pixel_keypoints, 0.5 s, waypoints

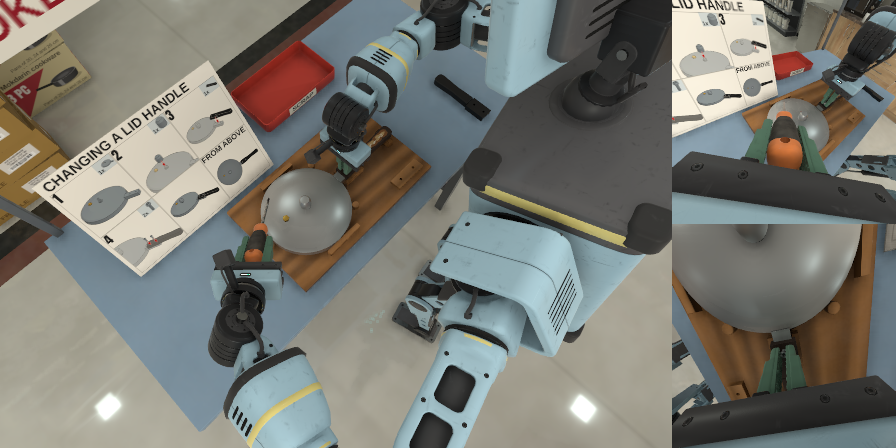R 22 -138 1013, 1 35 94, -74 -63 25, 8. L -146 37 782, 1 -60 80, 100 -1 -2, 33. Base. Camera 952, 0 -35 -94

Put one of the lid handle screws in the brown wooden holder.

R508371492511414493505407492 L410598500426528500416528499 B500500500
